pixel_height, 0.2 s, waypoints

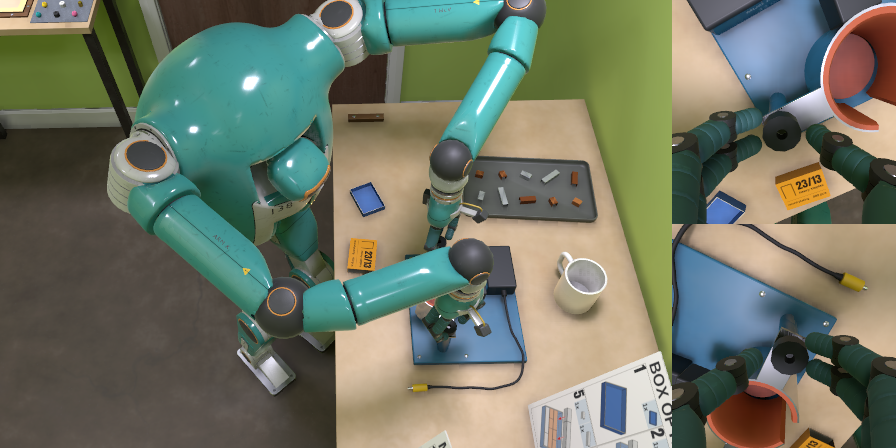R 198 1139 517, 1 100 0, -88 1 -48, 32, tips 0 -25 146, 12 24 146, -12 24 146. L 190 1141 701, 2 100 -8, -48 -6 -87, 33, tips 0 26 146, 12 -24 147, -12 -25 146. Base. Camera 1262, -1 84 55, 100 2 0

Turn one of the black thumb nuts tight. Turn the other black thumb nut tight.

R451323124500442500499i500499500m500500500 L439239121499443504499t500500500i500500500m500500500 B500500500
